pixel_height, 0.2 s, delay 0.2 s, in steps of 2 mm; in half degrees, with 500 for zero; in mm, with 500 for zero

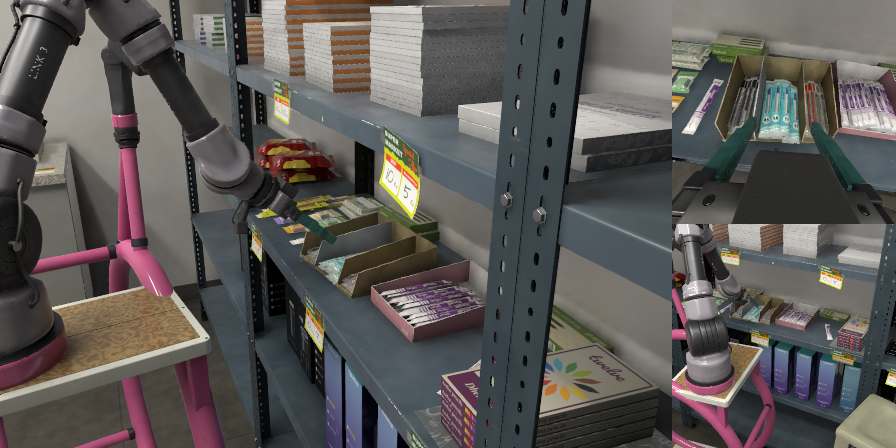R -37 437 1143, 69 65 32, 42 0 -91, 80. Camera 1493, 0 35 94, 100 1 0

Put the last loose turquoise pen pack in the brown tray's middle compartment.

R289224540500500500500
